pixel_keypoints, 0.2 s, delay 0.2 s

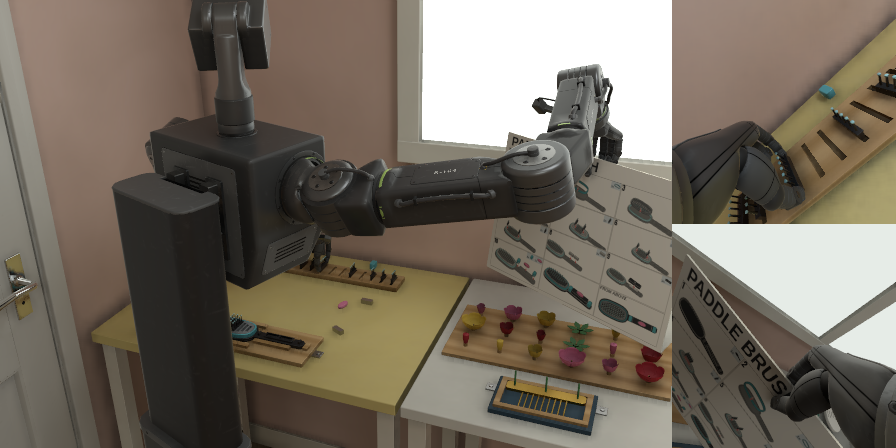R 473 -102 1379, 4 92 40, 68 -32 66, 0, tips 12 30 104, 16 42 105, 4 41 102, -11 37 102, -23 41 92. L -37 111 2069, 4 91 40, -41 38 -83, 27, tips 13 -13 104, 12 -66 105, 5 -38 52, -8 -35 47, -18 -34 43. Base. Camera 1758, -4 -92 -40

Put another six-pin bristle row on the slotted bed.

R758322500749418500754414500t500515494i500490496m500499499r501498499l500500500 L481480488480544492485536486t501484497i502515497m500500500r499499499l500499499 B500500500
